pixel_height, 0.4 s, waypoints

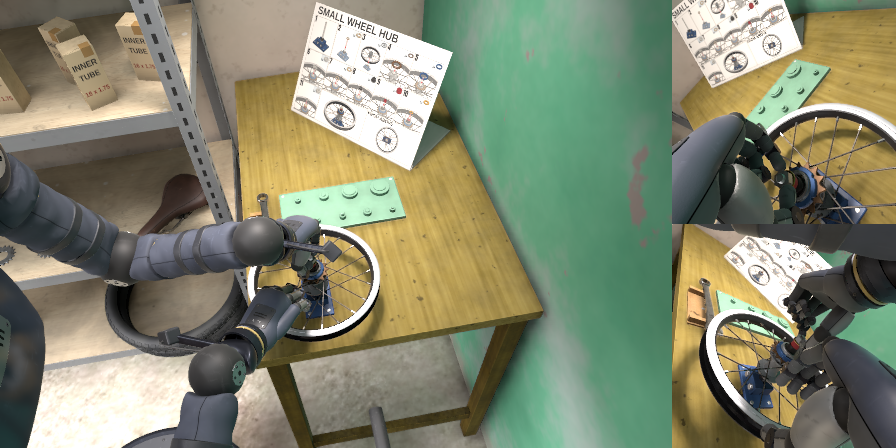R -149 782 434, 13 94 32, 36 -34 87, 40, tips 15 20 124, 21 75 125, 4 74 126, -12 75 122, -27 77 109. L -95 771 544, 6 100 0, -26 2 -97, 7, tips 18 -30 106, 18 -60 108, 6 -43 74, -10 -40 66, -21 -39 59. Base. Camera 897, -5 77 63, 100 6 0

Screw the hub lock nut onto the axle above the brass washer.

R278318115500501500501t500499500i500500500m500500500r500499500l500500500 L311260127499580500493t501487494i502511493m500500495r500500495l500500497 B500500500
